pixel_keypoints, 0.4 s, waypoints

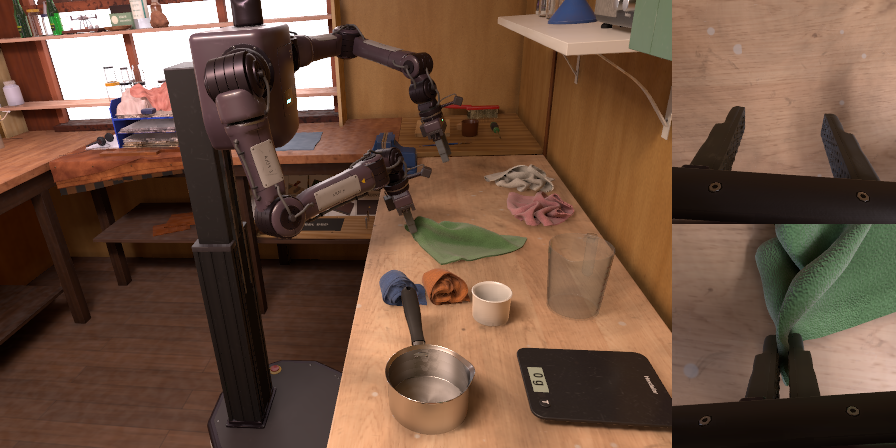R 212 10 1387, 37 84 40, 5 41 -91, 7. L 342 -215 1544, 39 87 29, -28 42 -86, 61. Base. Camera 1514, -7 -91 -42

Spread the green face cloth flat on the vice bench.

R559448501573501498574506503 L595342500 B500500500
